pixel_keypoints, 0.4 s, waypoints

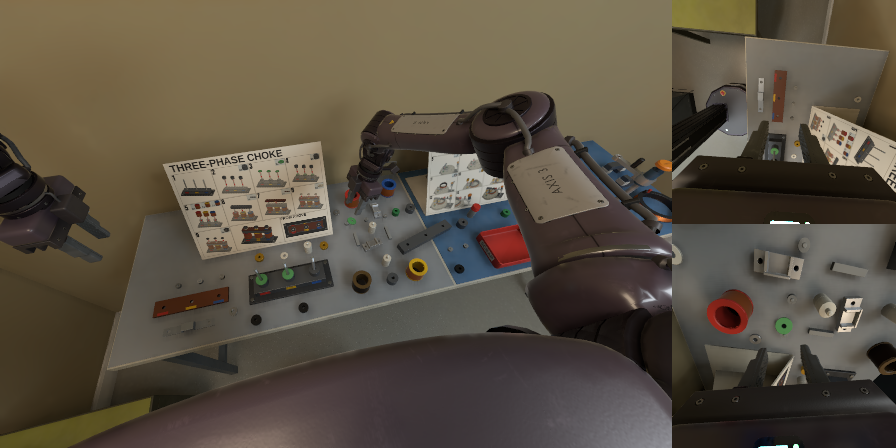R 58 -59 799, -25 65 71, 47 73 -50, 44. L -441 37 457, 0 57 82, -23 -80 55, 41. Base. Camera 711, 0 -57 -82

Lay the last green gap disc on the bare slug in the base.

R527428508510464505523483508 L195467501 B500500500
